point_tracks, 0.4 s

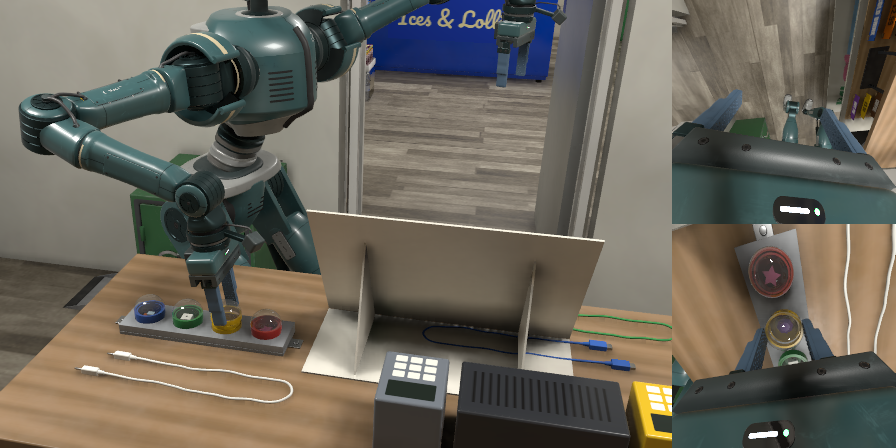R -185 142 1218, 13 91 40, -21 42 -88, 50. L 388 -327 1602, -1 90 43, -54 36 -76, 110. Base. Camera 1492, 1 -90 -43
0: (210.3, 243.7, 1.170)
1: (231.7, 297.0, 1.249)
2: (217.2, 318.9, 1.188)
10: (517.0, 19.0, 1.550)
11: (499.9, 80.9, 1.552)
12: (520.7, 68.7, 1.651)
base: (0.000, 0.000, 0.000)

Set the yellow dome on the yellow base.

0: (210.4, 245.7, 1.171)
1: (231.5, 299.1, 1.250)
2: (217.5, 320.3, 1.190)
